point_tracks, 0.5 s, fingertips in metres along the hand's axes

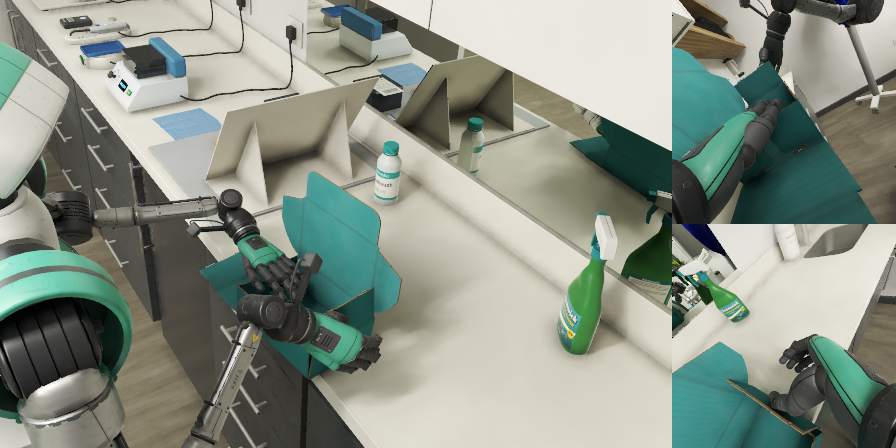R 39 184 1186, 31 4 95, 79 55 -28, 46, tips 15 17 124, 21 78 125, 4 77 125, -13 78 121, -28 80 110. L -144 158 1413, 18 97 17, -58 -4 81, 28, tips 50 -105 74, 27 -143 97, 4 -153 102, -18 -145 97, -40 -123 84. Base. Camera 956, 5 -82 -58
0: (335.6, 337.4, 1.073)
1: (342.3, 318.2, 1.196)
2: (372.6, 340.6, 1.177)
3 thumb: (0.015, 0.017, 0.124)
4 index: (0.021, 0.078, 0.125)
5 middle: (0.004, 0.077, 0.125)
6 ring: (-0.013, 0.078, 0.121)
7 little: (-0.028, 0.080, 0.110)
10: (253.6, 243.7, 1.392)
11: (259.3, 298.3, 1.433)
12: (270.9, 301.3, 1.394)
13 thumb: (0.050, -0.105, 0.074)
14 index: (0.027, -0.143, 0.097)
15 middle: (0.004, -0.153, 0.102)
16 ring: (-0.018, -0.145, 0.097)
17 little: (-0.040, -0.123, 0.084)
base: (0.000, 0.000, 0.000)

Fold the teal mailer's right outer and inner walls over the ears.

0: (333.4, 334.5, 1.078)
1: (339.9, 315.4, 1.201)
2: (370.9, 338.4, 1.182)
3 thumb: (0.016, 0.015, 0.125)
6 ring: (-0.013, 0.077, 0.122)
10: (252.9, 250.2, 1.400)
11: (257.8, 304.2, 1.442)
12: (269.9, 307.8, 1.401)
13 thumb: (0.051, -0.103, 0.078)
14 index: (0.026, -0.143, 0.097)
17 little: (-0.040, -0.121, 0.087)
